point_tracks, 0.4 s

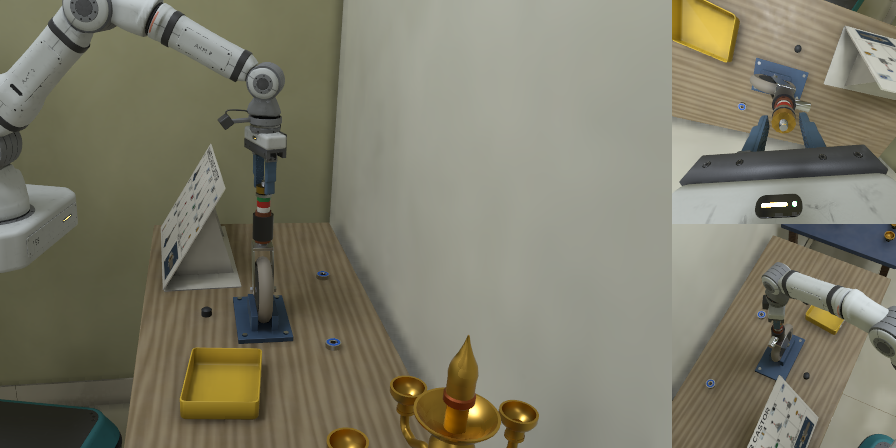R -156 -84 1443, -5 93 36, -52 -33 79, 43. Camera 767, 6 -93 -36
0: (264.1, 129.7, 1.401)
1: (269.7, 188.4, 1.418)
2: (256.9, 180.1, 1.468)

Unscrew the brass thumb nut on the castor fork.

0: (263.7, 129.7, 1.400)
1: (256.2, 188.1, 1.415)
2: (269.5, 180.3, 1.471)
